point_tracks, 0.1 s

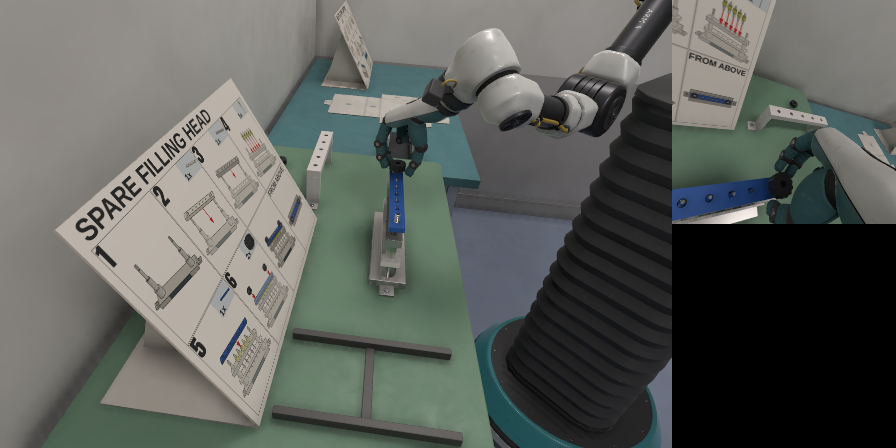R 112 -107 727, -6 81 58, -74 -43 51, 32, tips 14 23 124, 24 69 125, 6 70 125, -10 42 57, -22 41 52. Base. Camera 470, 6 -81 -59
0: (408.1, 97.4, 0.657)
1: (409.0, 168.5, 0.714)
2: (385.4, 158.4, 0.740)
3: (0.014, 0.023, 0.124)
4: (0.024, 0.069, 0.125)
5: (0.006, 0.070, 0.125)
6: (-0.010, 0.042, 0.057)
7: (-0.022, 0.041, 0.052)
base: (0.000, 0.000, 0.000)

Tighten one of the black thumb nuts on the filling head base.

0: (408.5, 97.0, 0.657)
1: (411.4, 165.3, 0.724)
2: (382.8, 160.9, 0.731)
3: (0.015, 0.023, 0.124)
4: (0.024, 0.070, 0.125)
5: (0.006, 0.069, 0.125)
6: (-0.010, 0.041, 0.063)
7: (-0.021, 0.040, 0.057)
